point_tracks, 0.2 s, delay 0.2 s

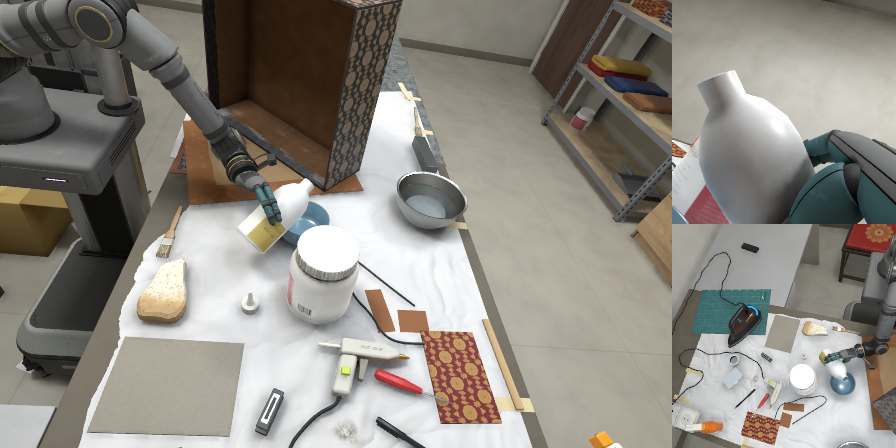R -126 -11 774, 39 92 8, 27 -4 -96, 65, tips 14 1 105, 18 79 105, 3 79 105. Camera 651, 16 -70 -70
0: (248.1, 162.0, 0.765)
1: (269.9, 218.7, 0.815)
2: (274.9, 216.6, 0.733)
3: (0.014, 0.001, 0.105)
4: (0.018, 0.079, 0.105)
5: (0.003, 0.079, 0.105)

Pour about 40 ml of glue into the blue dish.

0: (255.6, 162.3, 0.782)
1: (264.8, 222.8, 0.803)
2: (275.9, 215.4, 0.742)
3: (0.016, 0.043, 0.097)
4: (0.017, 0.051, 0.103)
5: (0.004, 0.065, 0.104)
